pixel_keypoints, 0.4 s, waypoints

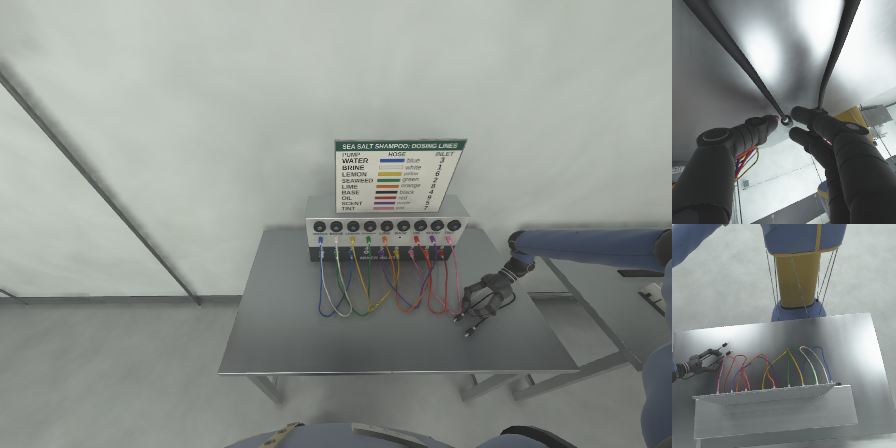R 541 339 903, -69 71 12, 27 42 -87, 15, tips 0 -20 176, 15 18 178, -15 18 178. Base. Camera 1747, -1 -73 -68

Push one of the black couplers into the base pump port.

R658602483630625491639639478t500500500i500501500m500501500 B500500500
